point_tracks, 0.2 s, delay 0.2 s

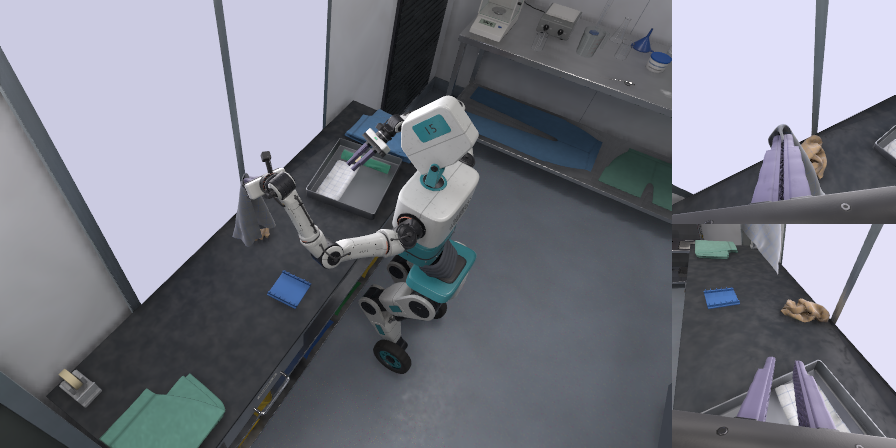R 68 -252 2024, -73 67 15, -52 -69 51, 26. L -283 -140 1533, -51 -13 85, 79 -45 41, 2. Base. Camera 1639, 6 -62 -78
0: (371.6, 145.1, 2.005)
1: (353.8, 167.7, 2.012)
2: (348.1, 161.1, 2.035)
10: (262.3, 182.0, 1.431)
11: (251.2, 178.8, 1.538)
12: (245.3, 181.5, 1.529)
base: (0.000, 0.000, 0.000)

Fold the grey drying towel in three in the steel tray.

10: (262.3, 182.0, 1.431)
11: (251.3, 178.7, 1.538)
12: (245.3, 181.5, 1.528)
